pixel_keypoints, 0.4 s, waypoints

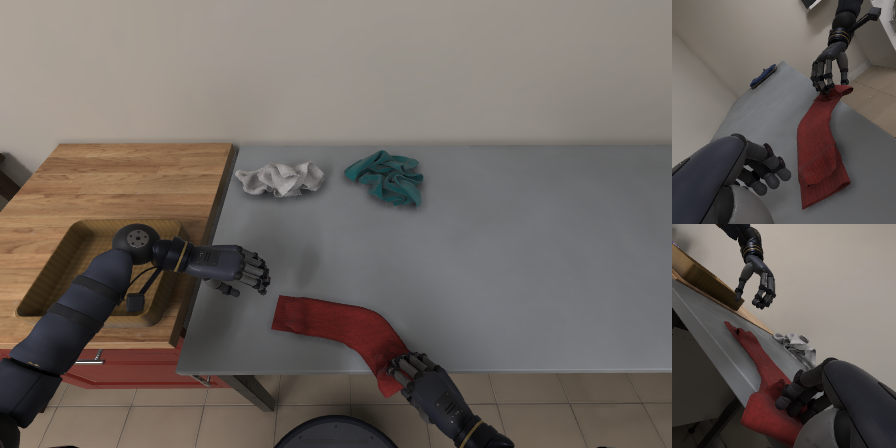R 125 310 611, -36 13 92, -50 -86 -7, 37, tips 15 21 124, 21 73 125, 4 74 126, -12 73 121, -28 75 109. L -184 139 653, 34 58 74, -94 21 27, 50, tips 15 -15 124, 21 -79 126, 4 -79 125, -12 -79 122, -28 -82 109. Base. Head 0 52. Camera 1477, 0 -62 -79

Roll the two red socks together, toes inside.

R609788509567750509557721497t500500500i500499500m500497500r500500500l500500500 L376555500399600499425593502t500500500i500500500m500500500r500500500l500500500 B500500500
